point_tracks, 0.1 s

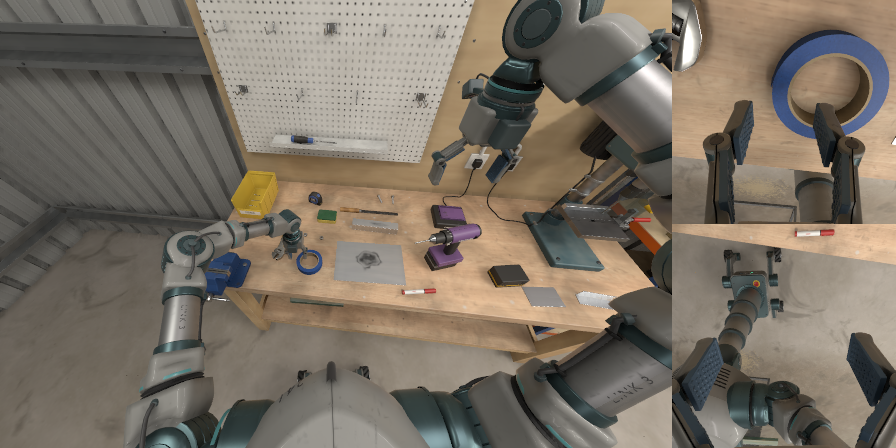R 229 -79 408, 0 64 77, 100 -4 4, 96. L -160 130 933, 1 64 77, 100 -2 0, 49. Base. Camera 872, 0 -64 -77
0: (498.0, 112.1, 0.316)
1: (429.8, 180.5, 0.406)
2: (492.0, 178.2, 0.410)
10: (292.1, 237.3, 0.841)
11: (304.9, 254.1, 0.933)
12: (288.2, 254.4, 0.933)
base: (0.000, 0.000, 0.000)

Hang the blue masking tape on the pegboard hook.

0: (497.7, 112.1, 0.316)
1: (429.6, 180.4, 0.406)
2: (491.8, 178.1, 0.410)
10: (292.5, 237.9, 0.849)
11: (305.1, 254.5, 0.942)
12: (288.6, 254.8, 0.942)
